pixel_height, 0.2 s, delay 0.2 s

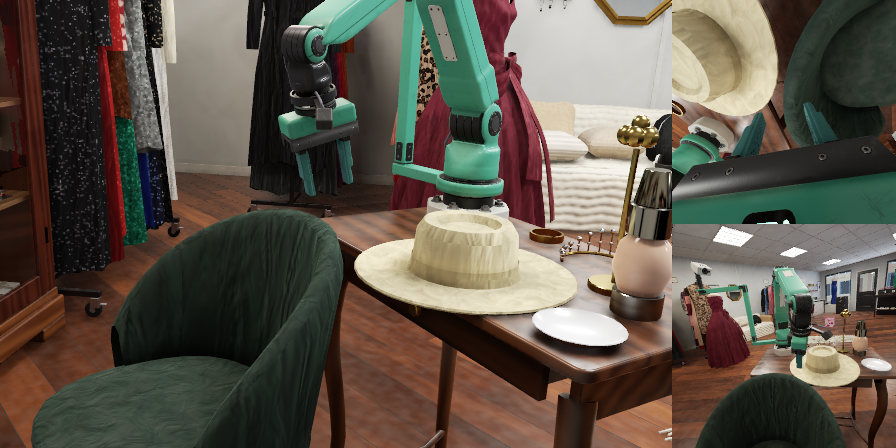R -3 230 1081, 19 96 22, -89 26 -37, 55. Camera 382, 1 27 96, 100 -4 0

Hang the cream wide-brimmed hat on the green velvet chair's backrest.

R340207116515469474501
